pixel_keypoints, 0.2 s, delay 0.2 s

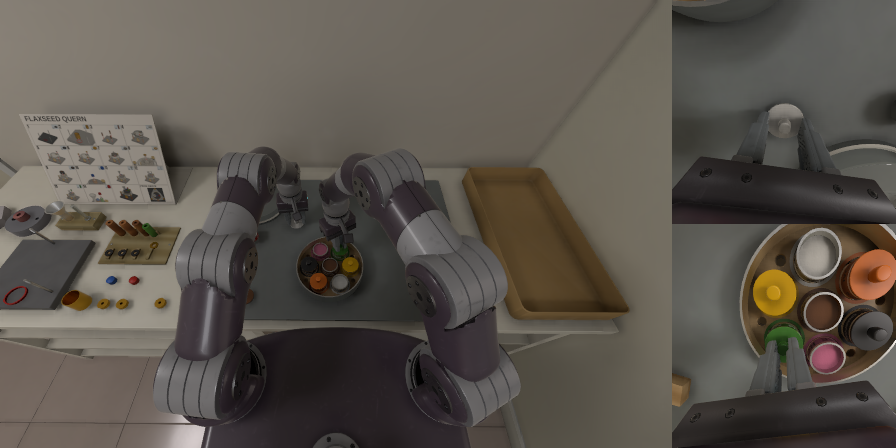R 11 64 830, 7 67 74, -87 41 -29, 13. L -138 -16 933, 0 57 82, -99 9 -6, 38. Base. Head 0 55. Camera 791, 0 -57 -82

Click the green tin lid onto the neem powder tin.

R500491503505528500500533505 L455458502451492502468490502 B500500500
